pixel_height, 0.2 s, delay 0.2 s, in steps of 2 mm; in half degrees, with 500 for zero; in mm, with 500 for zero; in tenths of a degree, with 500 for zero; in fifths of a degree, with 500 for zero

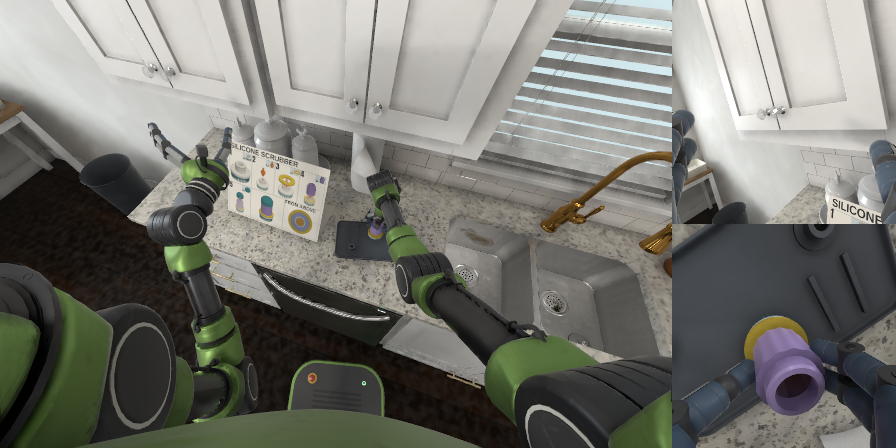R 160 840 534, -17 98 13, -83 -21 51, 38, tips 0 -27 144, 12 27 146, -12 28 146. L -319 380 489, -39 -21 89, 83 34 44, 126, tips 0 75 145, 12 -74 147, -12 -74 147. Base. Head 5 57. Camera 1828, 0 84 54, 100 0 0

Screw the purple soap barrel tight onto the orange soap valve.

R376226491499608501485t500532486i500474491m500472490 L193132724500500500500i500500500m500500500 B500500500
